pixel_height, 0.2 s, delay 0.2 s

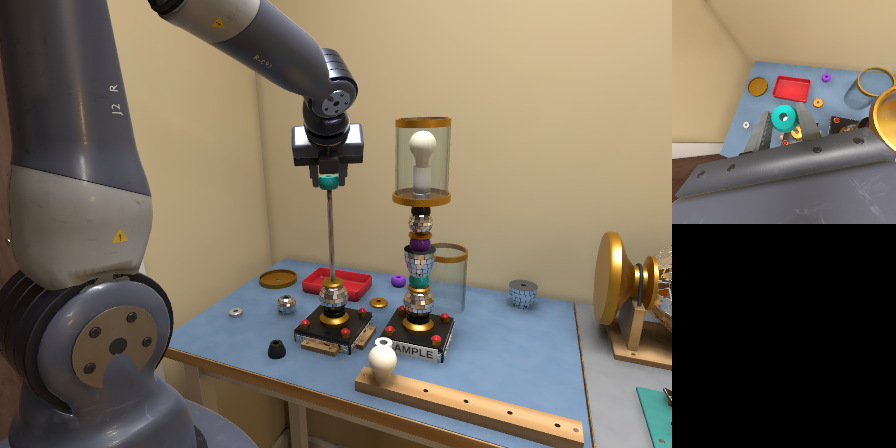R -18 142 746, -2 71 71, 100 -1 4, 36. Base. Camera 458, -1 29 96, 100 4 0

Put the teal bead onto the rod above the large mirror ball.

R329203269500500500495 B500500500
